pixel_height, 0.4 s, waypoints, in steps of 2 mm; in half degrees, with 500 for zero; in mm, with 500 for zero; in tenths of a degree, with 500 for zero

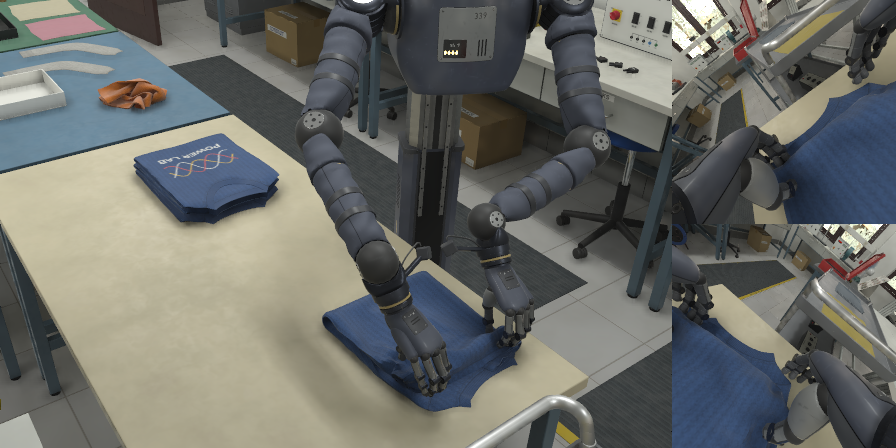R 154 928 979, 0 99 10, 68 7 -73, 74, tips 15 2 124, 21 91 126, 4 91 126, -13 92 122, -28 93 108. L 313 952 1096, -9 99 -5, -50 0 87, 25, tips 15 -28 124, 21 -68 125, 4 -68 125, -12 -65 122, -28 -66 109. Base. Camera 1783, 0 54 84, 100 0 0

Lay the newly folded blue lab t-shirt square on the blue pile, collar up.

R420366429500501500499t500500500i500499500m500500500r500500500l500500500 L495332418500500500475t502474492i499512497m500507498r500501500l500501500 B500500500
